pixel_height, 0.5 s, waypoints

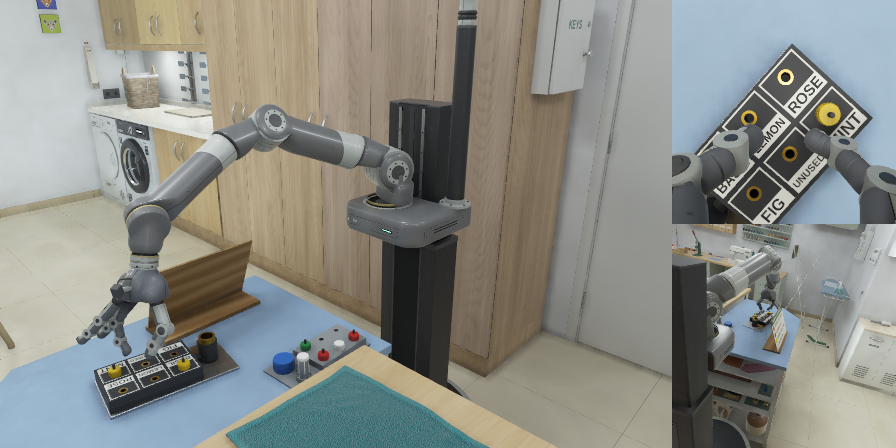R -440 634 964, -9 95 -31, -96 -1 27, 36, tips 0 -30 176, 30 121 161, 0 29 178, -30 120 162. Base. Camera 737, -1 34 94, 100 1 0

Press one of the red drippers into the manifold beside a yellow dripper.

R208338105511545493501t500500500i500502498m500500500r500501498 B500500500
